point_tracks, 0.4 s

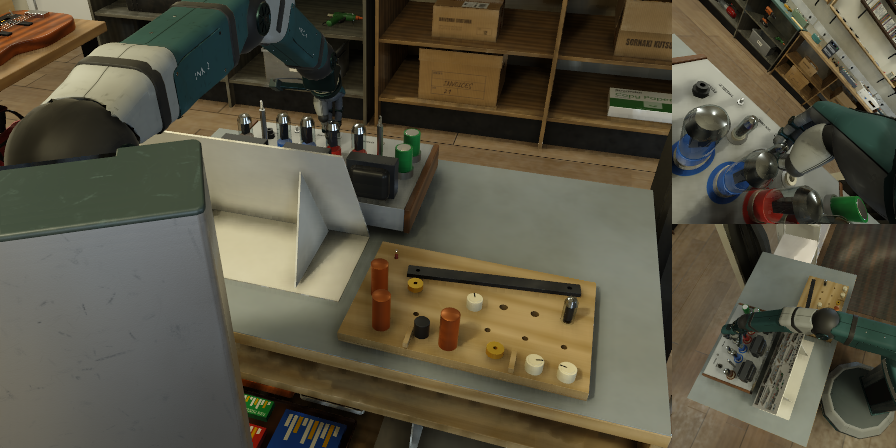R -13 -200 1395, 3 80 60, 30 -58 76, 11, tips 15 34 123, 24 60 125, 6 61 124. Base. Camera 767, -3 -81 -59
0: (326.8, 76.5, 1.324)
1: (326.8, 132.6, 1.384)
2: (331.3, 125.7, 1.407)
3: (0.015, 0.034, 0.123)
4: (0.024, 0.060, 0.125)
5: (0.006, 0.061, 0.124)
base: (0.000, 0.000, 0.000)

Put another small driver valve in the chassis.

0: (327.4, 78.8, 1.327)
1: (327.9, 133.7, 1.390)
2: (330.8, 129.3, 1.405)
3: (0.019, 0.066, 0.109)
4: (0.020, 0.043, 0.118)
5: (0.006, 0.047, 0.117)
